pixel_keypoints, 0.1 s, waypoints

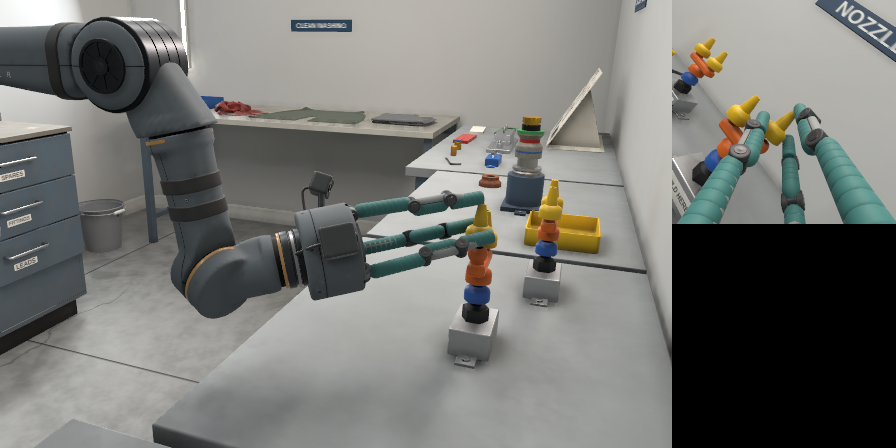R 156 -3 684, 97 -20 10, -15 -93 -34, 36. Camera 369, 1 -95 -30

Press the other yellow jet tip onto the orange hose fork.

R533550510634531501632507519
